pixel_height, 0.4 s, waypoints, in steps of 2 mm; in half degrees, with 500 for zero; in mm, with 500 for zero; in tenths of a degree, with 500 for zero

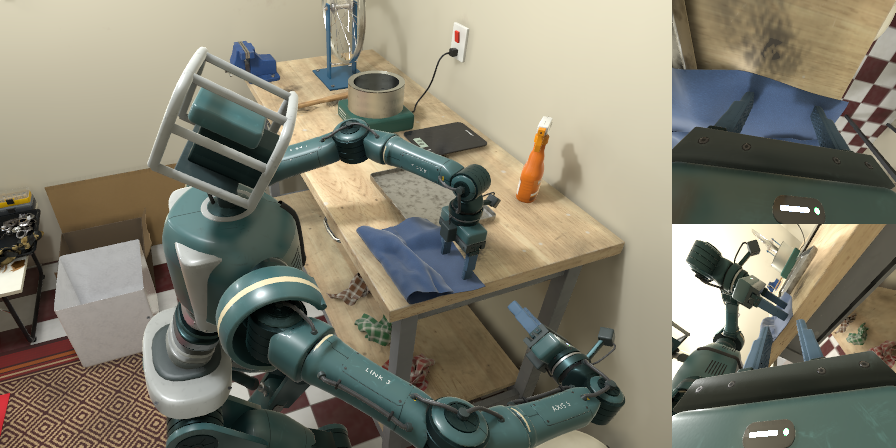R 355 739 673, -34 0 94, 67 70 25, 36. L 262 754 840, 0 100 0, 35 0 -94, 80. Base. Camera 1647, -1 61 79, 100 1 0

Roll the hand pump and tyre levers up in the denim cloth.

R520311454500500500500 L473261445500500500500 B500500500
